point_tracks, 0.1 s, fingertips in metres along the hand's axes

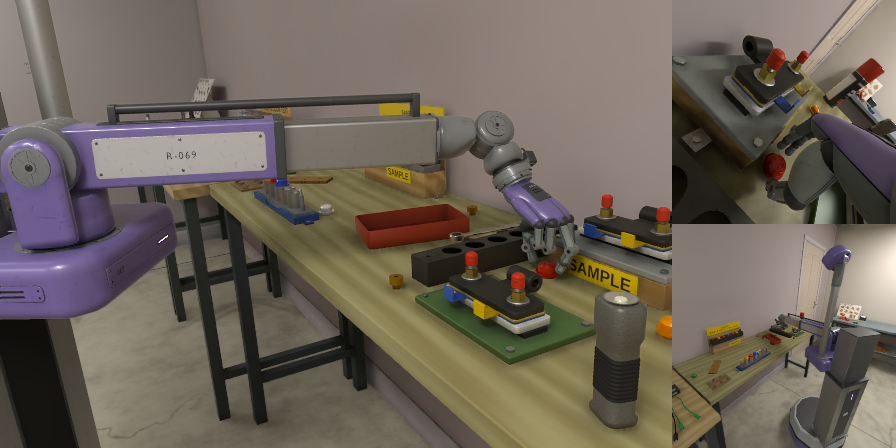R 351 59 940, 8 95 29, 56 20 -81, 42, tips 15 19 122, 24 76 123, 7 76 123, -8 31 78, -18 32 70. Base. Camera 387, -8 -95 -29
0: (549.0, 188.5, 0.905)
1: (531.2, 254.4, 0.964)
2: (563.4, 263.7, 0.915)
3 thumb: (0.015, 0.019, 0.122)
4 index: (0.024, 0.076, 0.123)
5 middle: (0.007, 0.076, 0.123)
6 ring: (-0.008, 0.031, 0.078)
7 little: (-0.018, 0.032, 0.070)
base: (0.000, 0.000, 0.000)

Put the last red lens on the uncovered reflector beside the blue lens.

0: (548.7, 191.9, 0.906)
1: (534.8, 258.6, 0.959)
2: (558.9, 265.7, 0.922)
3 thumb: (0.015, 0.029, 0.122)
4 index: (0.024, 0.067, 0.123)
5 middle: (0.007, 0.067, 0.123)
7 little: (-0.018, 0.032, 0.071)
